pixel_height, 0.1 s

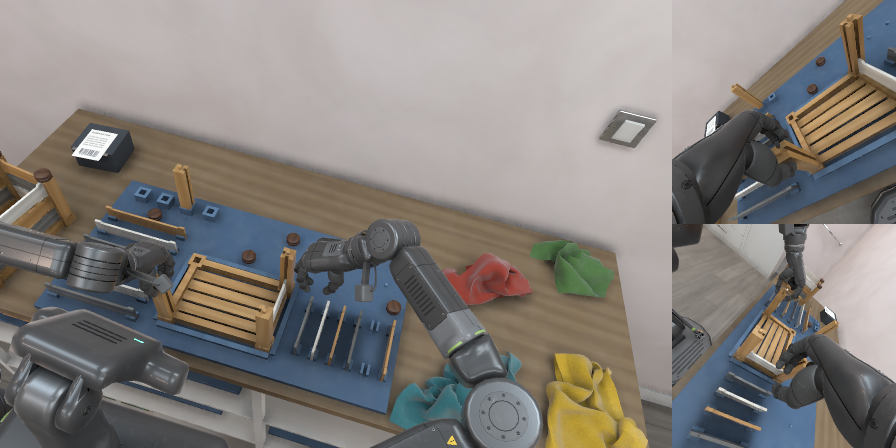R 54 783 480, -3 100 1, -96 -3 29, 22, tips 15 28 125, 24 66 126, 6 65 125, -10 40 66, -22 40 59. L -269 842 501, 0 100 -1, -26 -1 -97, 23, tips 15 -25 124, 24 -64 125, 6 -64 125, -10 -42 56, -22 -41 51. Base. Camera 1003, 9 77 63, 99 -11 0

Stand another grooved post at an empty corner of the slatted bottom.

R344299206499497498501t500500500i500500500r500500500l500500500 L158282160500500500486t502488497i499506498m500506498r500501500l501501500 B500500500
